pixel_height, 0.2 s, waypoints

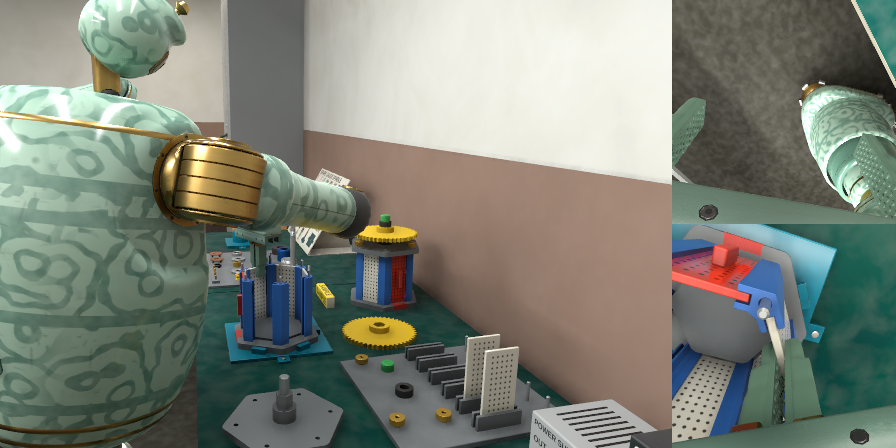R -168 345 1151, 1 100 1, -70 0 71, 4. L -515 164 1279, -1 100 0, 83 1 -55, 110. Base. Camera 487, 0 20 98, 100 -1 0

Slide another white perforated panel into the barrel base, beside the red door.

R258270141500500500513 L121180323
